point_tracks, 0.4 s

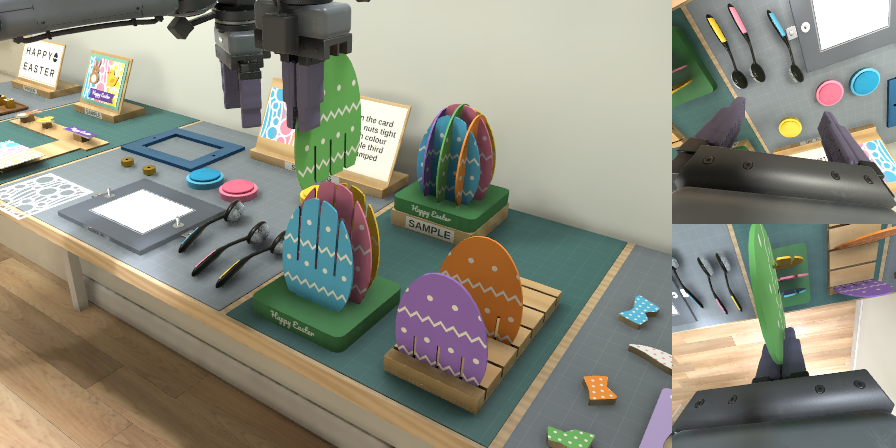R -36 -120 693, -1 89 46, 80 28 -53, 6. L -147 -178 965, -1 89 46, -39 -43 81, 94. Base. Camera 491, 1 -89 -46
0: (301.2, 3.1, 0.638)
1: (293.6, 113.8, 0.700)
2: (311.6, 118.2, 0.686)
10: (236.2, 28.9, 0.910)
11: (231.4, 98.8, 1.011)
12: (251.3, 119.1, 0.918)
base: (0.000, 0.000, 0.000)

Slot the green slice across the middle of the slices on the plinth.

0: (302.2, 19.1, 0.644)
1: (296.6, 128.0, 0.704)
2: (310.6, 131.7, 0.693)
10: (236.2, 28.9, 0.910)
11: (231.3, 98.8, 1.011)
12: (251.3, 119.1, 0.918)
